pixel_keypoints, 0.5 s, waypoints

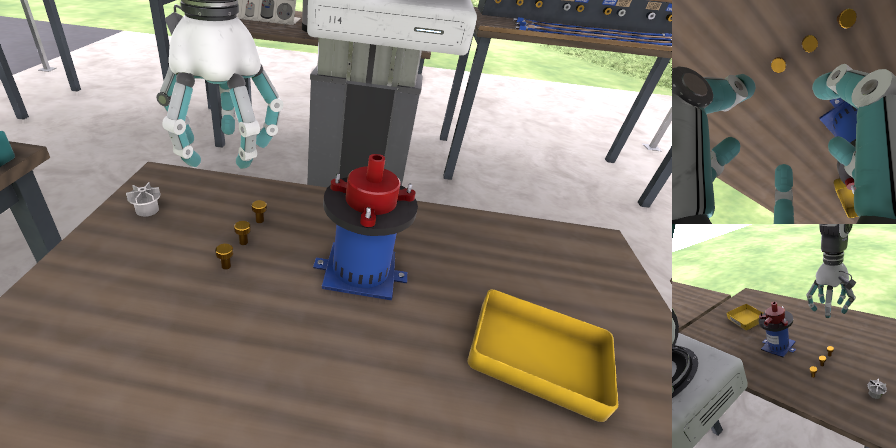R -147 -108 540, -8 80 60, 97 20 -14, 84, tips 0 -50 147, 47 -15 147, 30 40 146, -30 41 147, -48 -15 146. Base. Camera 475, 7 -79 -60

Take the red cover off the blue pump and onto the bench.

R486187467449324504515363439t500500500i500500500m500500500r500500500l500500500 B500500500
